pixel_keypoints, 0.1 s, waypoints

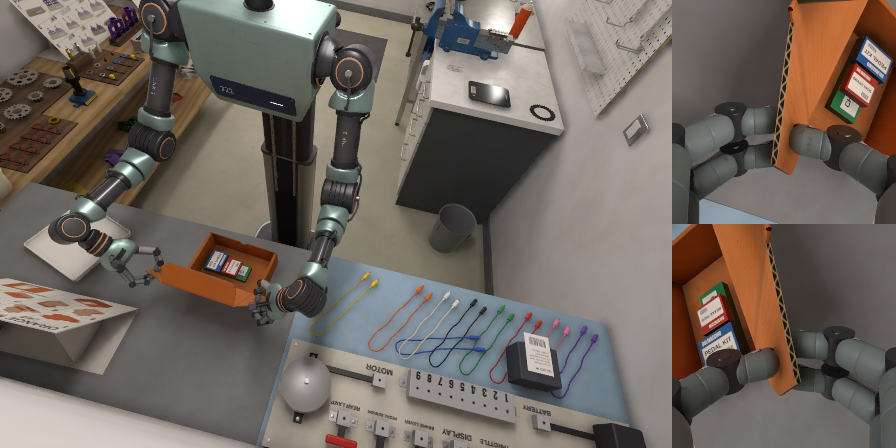R -503 141 948, 57 55 61, -60 79 -15, 1, tips 0 -11 129, 12 7 130, -12 7 131. L -219 219 924, -65 23 72, -13 -97 19, 0, tips 0 11 129, 12 -7 131, -12 -6 130. Base. Camera 1914, 10 -55 -83

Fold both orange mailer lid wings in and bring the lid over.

R295513513330552504327556506t500503498i500499499m500498498 L447579522422593508422599510t500497499i500503498m500503499 B500500500
